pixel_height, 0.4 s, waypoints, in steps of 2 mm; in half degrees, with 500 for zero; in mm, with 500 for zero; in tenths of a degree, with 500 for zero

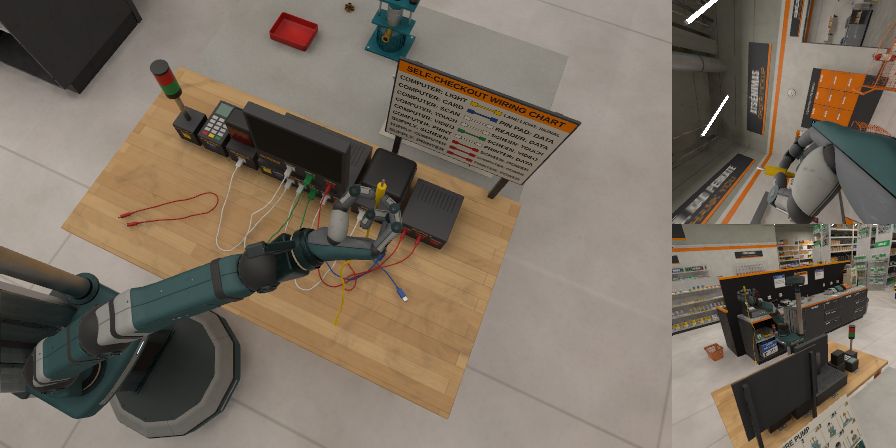R 65 514 237, 45 -57 69, 84 0 -54, 1, tips 18 33 107, 19 54 110, 7 45 63. Base. Camera 2088, 0 94 35, 100 0 0

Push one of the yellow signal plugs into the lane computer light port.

R384191788500500500499t500508495i502488492m500500499 B500500500
